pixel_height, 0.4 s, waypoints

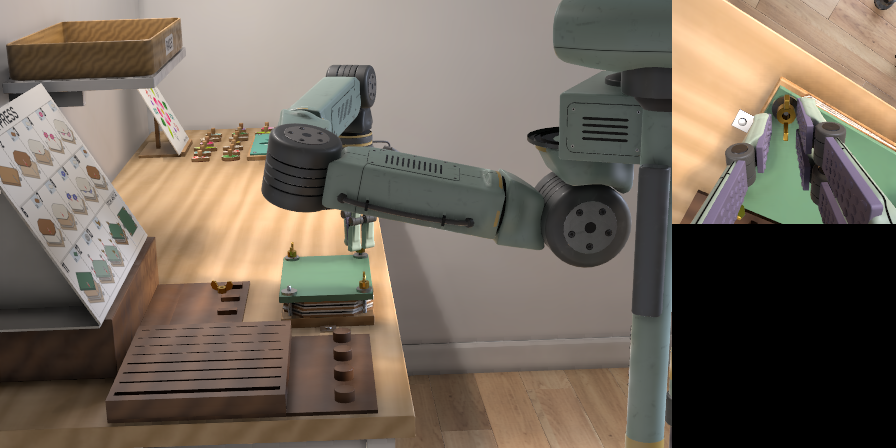R 15 506 1755, 0 100 0, 51 0 -86, 20. Base. Camera 587, -1 27 96, 100 3 0

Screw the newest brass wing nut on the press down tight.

R342234082500491500480 B500499500
